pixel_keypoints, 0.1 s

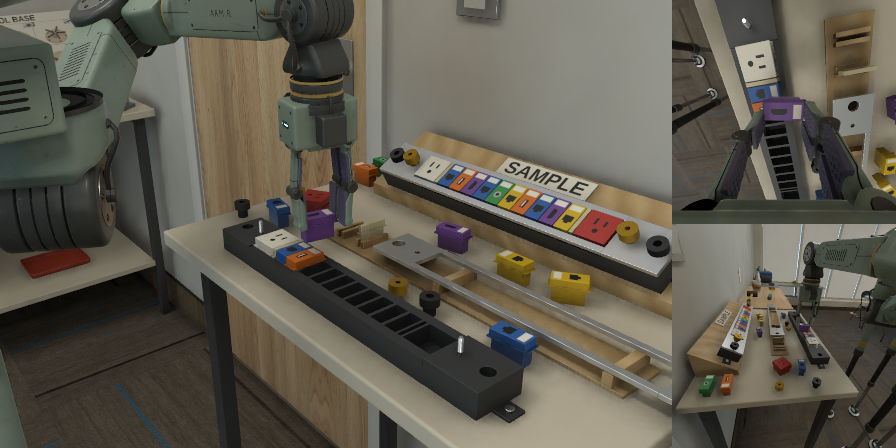R -19 -16 889, 2 91 41, 89 -20 40, 44. Base. Camera 438, -2 -92 -40

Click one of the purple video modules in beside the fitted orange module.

R480362468465510467501494470 B500500500
